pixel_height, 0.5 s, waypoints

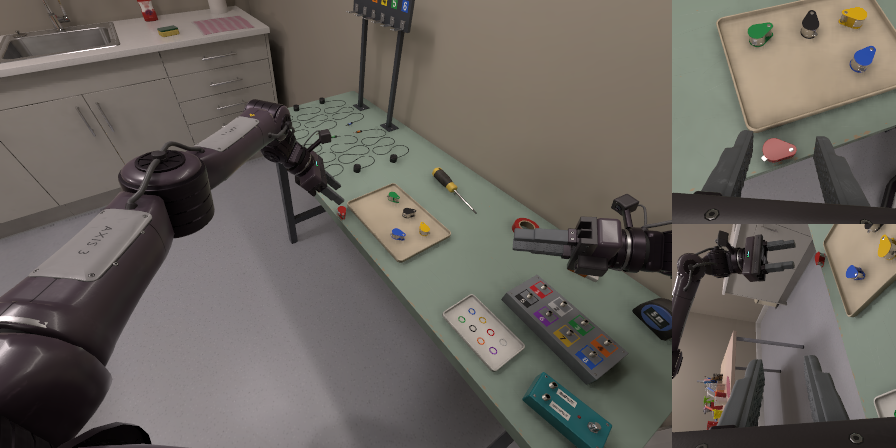R 327 411 345, -87 31 39, 41 89 19, 32. L 2 529 610, 64 77 9, 13 1 -99, 48. Camera 618, 0 73 68, 100 0 0

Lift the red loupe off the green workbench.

R511253168 L336202051
